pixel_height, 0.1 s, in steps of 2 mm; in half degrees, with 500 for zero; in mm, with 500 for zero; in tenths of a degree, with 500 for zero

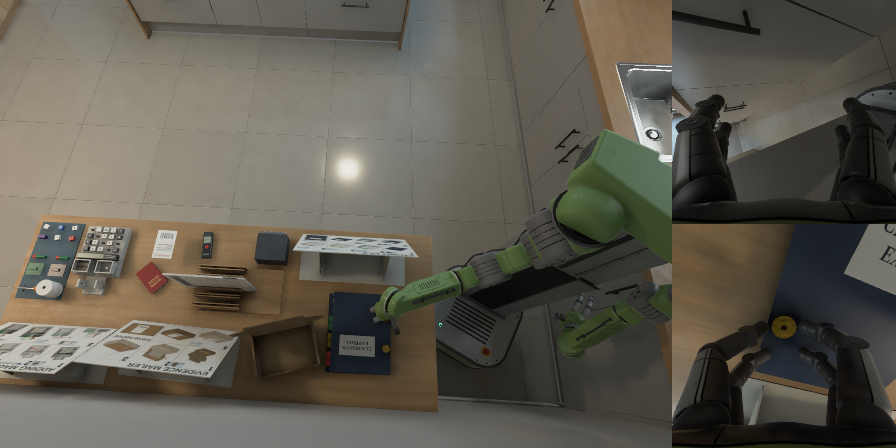R 183 1377 181, 0 100 0, -96 0 -29, 34, tips 18 -25 146, 18 25 147, -18 24 146, -18 -24 147. L 975 1500 221, 53 57 62, -32 82 -48, 126, tips 19 74 147, 18 -74 146, -18 -74 147, -18 74 147. Base. Camera 2199, 0 93 36, 100 0 0

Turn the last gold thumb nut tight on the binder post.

R382313411501438501501t500500500i500501500m500500500r500500500 L573306349500500500500t500500500i500500500m500500500r500500500 B500500500
